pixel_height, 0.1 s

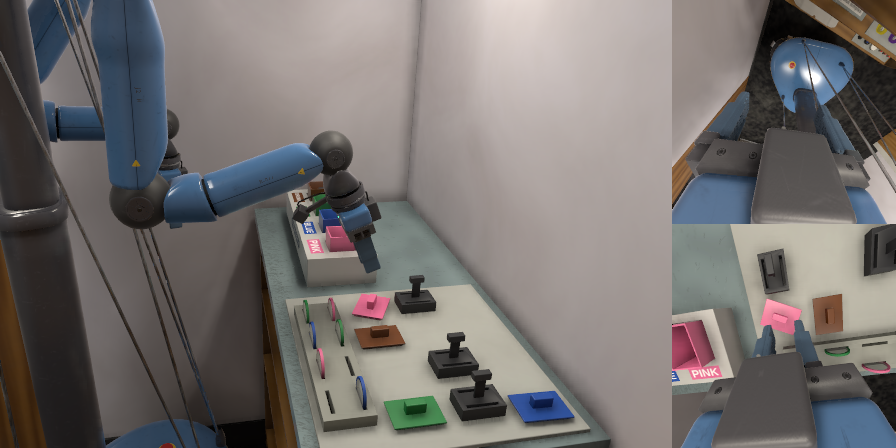R 73 492 977, 34 94 8, 21 1 -98, 30. L -387 552 1315, 0 100 0, 44 0 -90, 94. Base. Camera 617, 1 40 92, 100 -2 0

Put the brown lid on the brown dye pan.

R376289094499500500500 L170214064 B500500500
